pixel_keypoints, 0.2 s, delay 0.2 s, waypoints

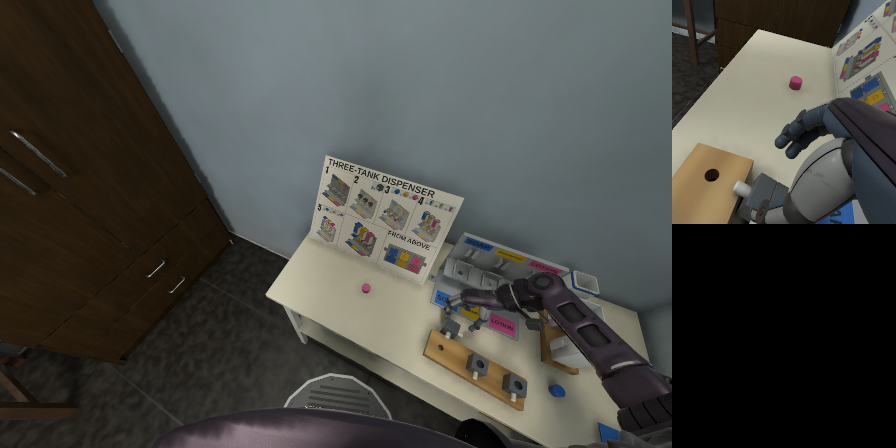R 322 249 621, -27 84 47, -80 -47 37, 47, tips 12 9 105, 20 69 105, 5 69 105, -8 34 56, -18 33 50. Base. Head 7 52. Camera 730, 0 -61 -79

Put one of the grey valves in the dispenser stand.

R643598534629657534608636529t500500500i499500501m500499500r500500500l500500500 B500500500
